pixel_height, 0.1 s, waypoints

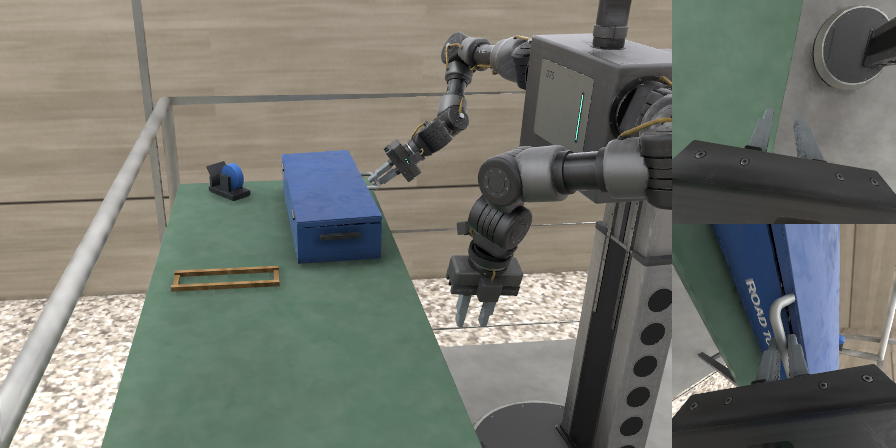R 109 673 1775, -79 61 -8, -60 -79 -10, 12. L 233 624 985, -9 98 20, 99 7 8, 30. Base. Camera 786, 0 41 91, 100 0 0

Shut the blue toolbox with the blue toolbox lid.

R374181109500500500498 L471318161499500500500 B500500500
